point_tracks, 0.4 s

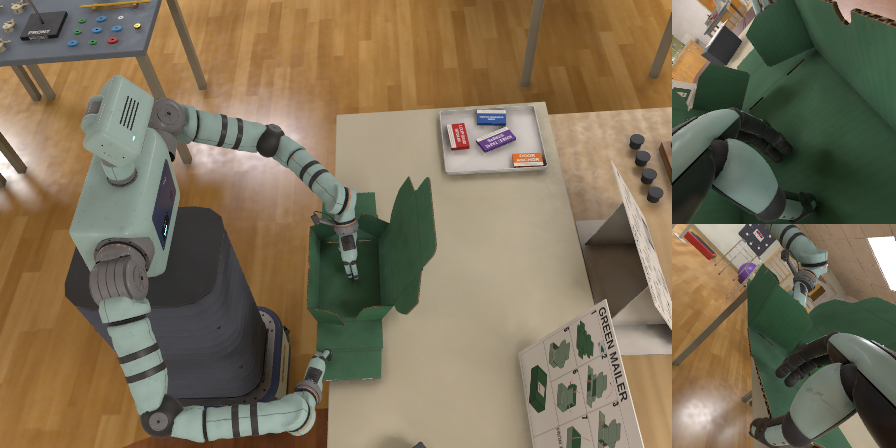R -33 361 1609, 25 20 95, 27 -95 13, 44, tips 13 11 104, 18 67 105, 4 67 105. L 38 120 1779, 11 59 80, -20 -78 60, 43, tips 13 -12 104, 18 -66 105, 3 -68 105. Base. Camera 1519, -11 -59 -80
0: (307.8, 368.5, 1.495)
1: (318.1, 380.5, 1.605)
2: (325.0, 355.3, 1.613)
3: (0.013, 0.011, 0.104)
4: (0.018, 0.067, 0.105)
5: (0.004, 0.067, 0.105)
10: (344.7, 242.1, 1.682)
11: (346.4, 257.5, 1.797)
12: (351.2, 276.1, 1.760)
13: (0.013, -0.012, 0.104)
14: (0.018, -0.066, 0.105)
15: (0.003, -0.068, 0.105)
base: (0.000, 0.000, 0.000)

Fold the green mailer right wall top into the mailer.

0: (316.7, 341.0, 1.463)
1: (323.7, 362.6, 1.564)
2: (329.5, 337.2, 1.584)
3: (0.012, 0.012, 0.105)
5: (0.004, 0.068, 0.105)
10: (345.2, 244.9, 1.694)
11: (347.2, 262.0, 1.804)
12: (351.0, 276.4, 1.776)
13: (0.014, -0.019, 0.104)
14: (0.018, -0.069, 0.105)
15: (0.003, -0.069, 0.107)
base: (0.000, 0.000, 0.001)
